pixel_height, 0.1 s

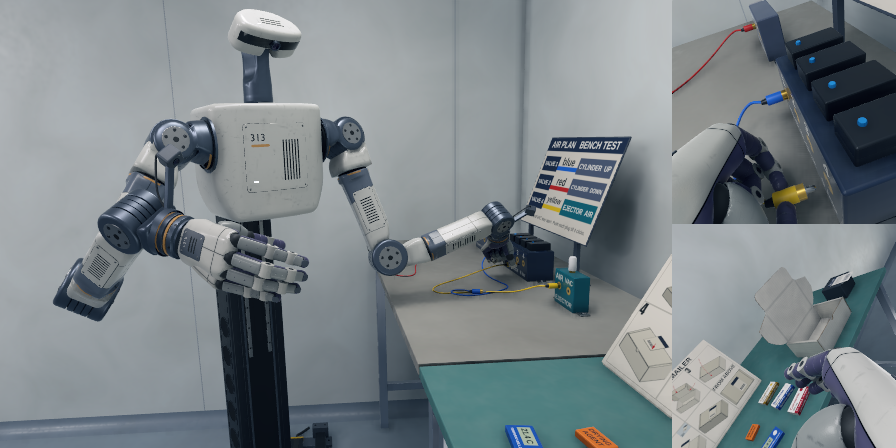R -72 148 613, 90 31 32, 33 3 -94, 96, tips 15 -12 123, 21 106 124, 4 106 125, -13 107 122, -28 104 102. L 511 404 1384, 37 93 3, 7 0 -100, 2, tips 18 -34 106, 19 -57 108, 7 -46 62, -10 -43 56, -22 -42 51. Base. Camera 442, -1 18 98, 100 4 0

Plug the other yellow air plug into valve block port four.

R286254294 L512266039500498500498t500494497i501508496m500500500r500501500l501501501 B500500500
